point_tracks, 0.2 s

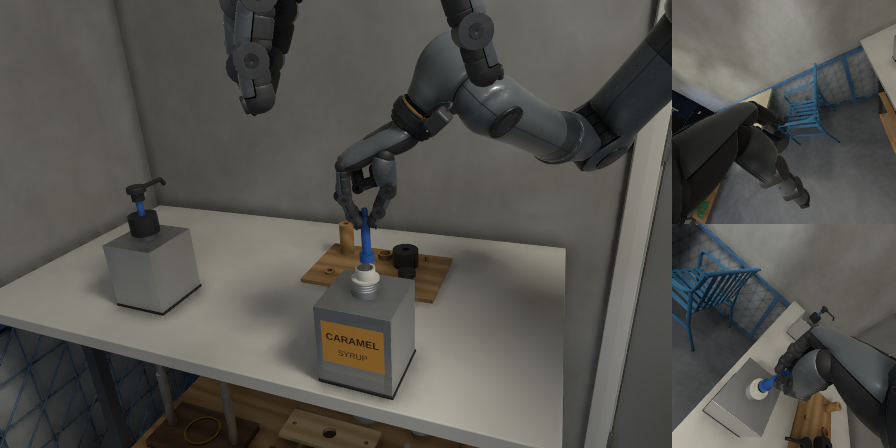R 41 -9 692, 3 92 40, -95 -10 30, 2, tips 17 37 123, 24 55 124, 6 56 124, -14 43 57. L 20 -80 264, 6 92 39, 99 -10 8, 96, tips 17 13 122, 29 -106 123, 6 -107 125, -18 -107 121. Base. Camera 1322, -6 -92 -39
0: (364.2, 129.9, 0.644)
1: (372.6, 217.4, 0.689)
2: (356.9, 215.9, 0.695)
3: (0.017, 0.037, 0.123)
4: (0.024, 0.055, 0.124)
5: (0.006, 0.056, 0.124)
6: (-0.014, 0.043, 0.057)
10: (362.3, -219.9, 0.217)
11: (479.8, 60.9, 0.269)
12: (261.0, 78.6, 0.260)
13: (0.017, 0.013, 0.122)
14: (0.029, -0.106, 0.123)
15: (0.006, -0.107, 0.125)
16: (-0.018, -0.107, 0.121)
base: (0.000, 0.000, 0.000)

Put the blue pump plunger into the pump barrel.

0: (363.2, 131.0, 0.646)
1: (370.9, 218.2, 0.691)
2: (356.8, 216.8, 0.697)
3: (0.020, 0.061, 0.113)
4: (0.023, 0.043, 0.119)
5: (0.006, 0.044, 0.118)
6: (-0.013, 0.043, 0.057)
